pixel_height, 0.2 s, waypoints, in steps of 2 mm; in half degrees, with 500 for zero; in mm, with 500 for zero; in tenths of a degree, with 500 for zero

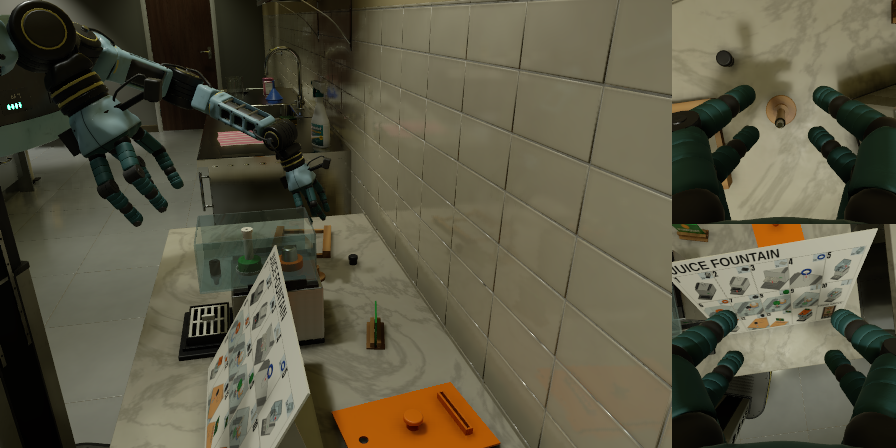R -238 214 630, 46 89 3, 5 1 -100, 69, tips 19 -42 131, 19 43 131, -19 43 131, -19 -43 131. L -54 471 1236, 40 92 -7, -15 0 -99, 42, tips 18 29 131, 19 -29 131, -19 -29 131, -19 29 131. Base. Camera 1423, 0 38 93, 100 1 0

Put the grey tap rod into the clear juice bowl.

R154196605500500500499t500500500i500500500m500501500r500500500 L318215472500500499499t500500500i500500500m500500500r500500500 B500500500
